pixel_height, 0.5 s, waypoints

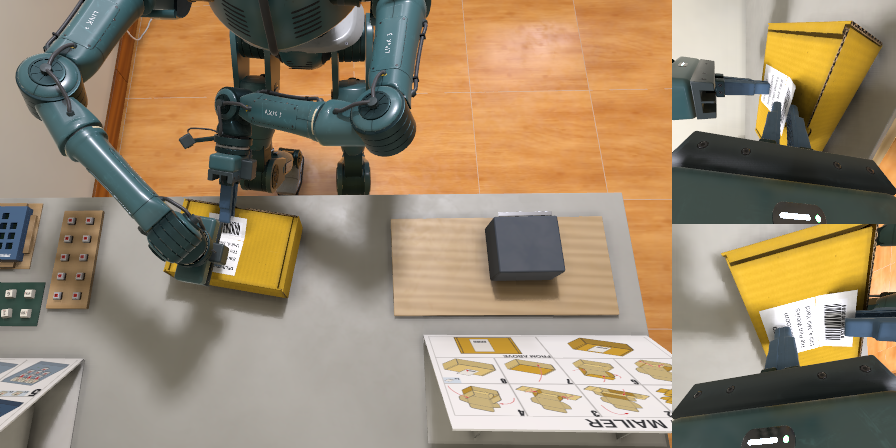R -266 895 233, 2 100 9, 18 -9 98, 0. L -249 888 320, -16 53 -83, 10 85 52, 10. Base. Camera 985, -4 95 32, 100 4 0

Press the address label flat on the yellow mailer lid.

R216260085500500500501 L230200102500500500501 B500500500
